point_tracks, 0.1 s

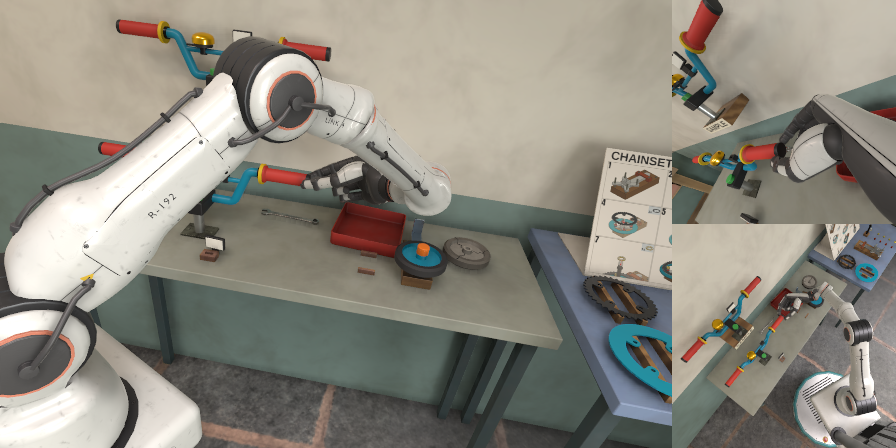R -56 -103 948, -96 15 23, 15 -42 90, 14, tips 22 42 177, 22 92 178, 9 62 105, -14 57 94, -30 55 84. Base. Camera 1377, 10 -85 -52
0: (361.0, 169.7, 0.920)
1: (309.5, 181.5, 0.932)
2: (312.4, 176.8, 0.963)
3: (0.022, 0.042, 0.177)
4: (0.022, 0.092, 0.178)
5: (0.009, 0.062, 0.105)
6: (-0.014, 0.057, 0.094)
7: (-0.030, 0.055, 0.084)
base: (0.000, 0.000, 0.000)

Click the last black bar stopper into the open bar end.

0: (361.0, 169.6, 0.920)
1: (310.1, 180.5, 0.939)
2: (311.8, 177.7, 0.957)
3: (0.022, 0.052, 0.174)
4: (0.023, 0.082, 0.176)
5: (0.009, 0.062, 0.102)
6: (-0.014, 0.057, 0.091)
7: (-0.030, 0.055, 0.082)
